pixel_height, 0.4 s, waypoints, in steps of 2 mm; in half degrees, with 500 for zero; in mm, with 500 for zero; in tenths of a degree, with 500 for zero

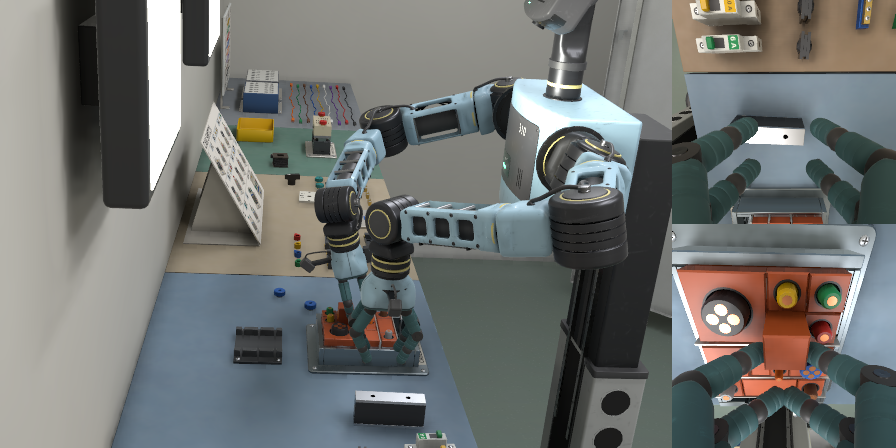R 90 754 1512, 26 97 4, -9 -1 100, 23, tips 19 -19 130, 19 21 131, -19 6 126, -19 -6 126. L 116 672 1203, 0 100 0, -100 0 -5, 38, tips 19 27 131, 19 -27 132, -19 -27 131, -19 26 131. Base. Camera 1722, 2 36 93, 100 -6 0

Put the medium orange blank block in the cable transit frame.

R358310480500500500485t500516494i500475490m500492496r500508496 L382348525500500500499t500500500i500500500m500500500r500500500 B500500500
